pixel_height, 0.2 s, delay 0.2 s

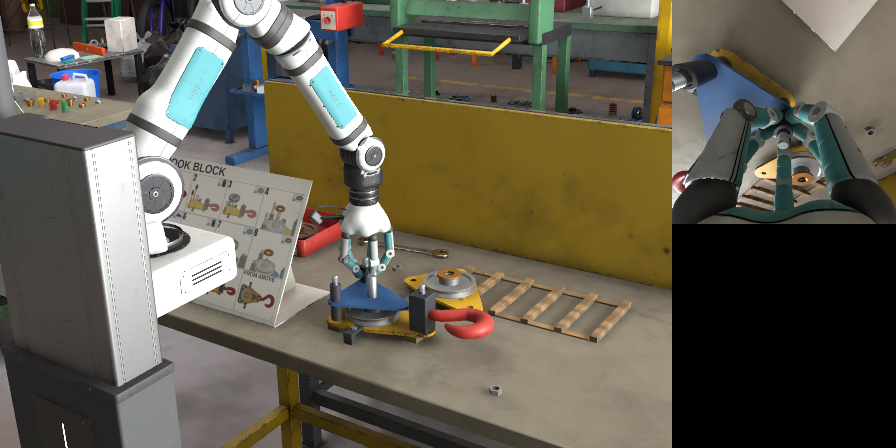R 30 751 1708, 0 100 0, 81 0 58, 15, tips 0 -17 144, 15 -5 144, 9 12 144, -9 12 144, -15 -5 145. Base. Camera 833, -1 35 94, 100 4 0

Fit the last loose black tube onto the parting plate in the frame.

R365269083500500500502t500499500i501500500m500501500r500501500l499500500 B500500500
